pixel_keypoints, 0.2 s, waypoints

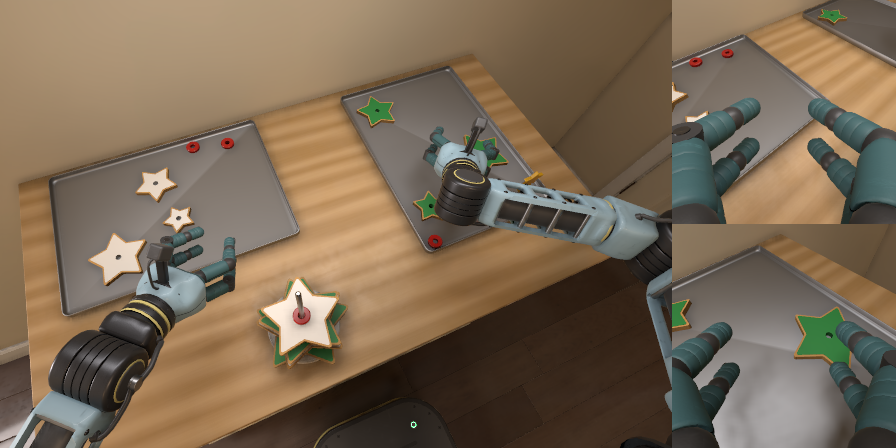R 243 -152 737, 26 -50 82, 95 30 -11, 78, tips 19 -47 131, 19 47 132, -19 47 132, -19 -46 131. L -189 38 572, 26 -52 81, 95 29 -12, 35, tips 19 26 131, 19 -26 131, -19 -29 131, -19 28 131. Base. Camera 668, 4 -45 -89

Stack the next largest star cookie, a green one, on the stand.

R628407529612364527660395515t500500500i500500500m500500500r500500500 L319571535375501538338493529t500500500i500500500m500500500r500500500 B500500500
